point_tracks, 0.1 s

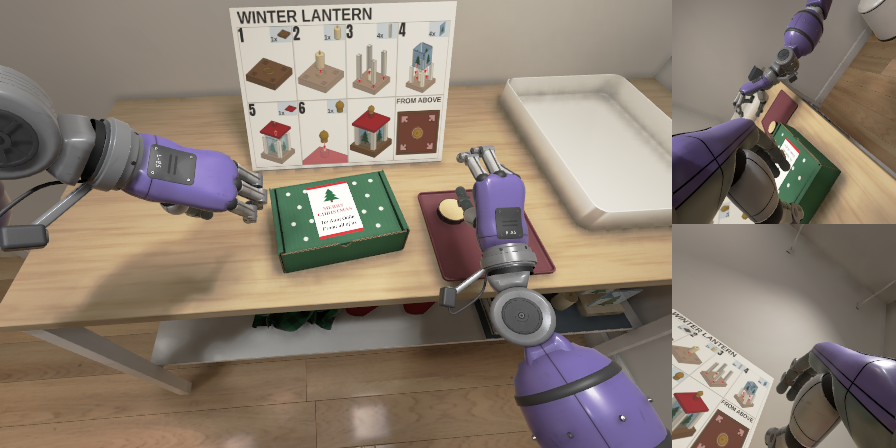R 203 -75 506, -5 -53 85, -2 -85 -53, 41, tips 15 19 124, 23 75 125, 6 75 125, -10 40 66. L -144 -14 421, 0 24 97, -100 1 0, 40, tips 15 -19 125, 21 -74 126, 4 -75 125, -12 -75 122. Base. Head -11 54. Camera 504, 0 -59 -81
0: (500.5, 213.6, 0.404)
1: (460.1, 192.7, 0.522)
2: (467.6, 157.1, 0.490)
3: (0.015, 0.019, 0.124)
4: (0.023, 0.075, 0.125)
5: (0.006, 0.075, 0.125)
6: (-0.010, 0.040, 0.066)
10: (184.2, 177.1, 0.304)
11: (202.7, 212.2, 0.421)
12: (248.5, 211.9, 0.421)
13: (0.015, -0.019, 0.125)
14: (0.021, -0.074, 0.126)
15: (0.004, -0.075, 0.125)
16: (-0.012, -0.075, 0.122)
base: (0.000, 0.000, 0.000)
head: (-0.193, 0.941)

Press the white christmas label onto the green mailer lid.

0: (500.2, 213.8, 0.404)
1: (460.0, 192.8, 0.522)
2: (467.4, 157.3, 0.490)
5: (0.006, 0.074, 0.125)
6: (-0.010, 0.041, 0.066)
10: (146.3, 185.3, 0.290)
11: (176.4, 214.6, 0.408)
12: (223.8, 214.0, 0.408)
head: (-0.194, 0.940)
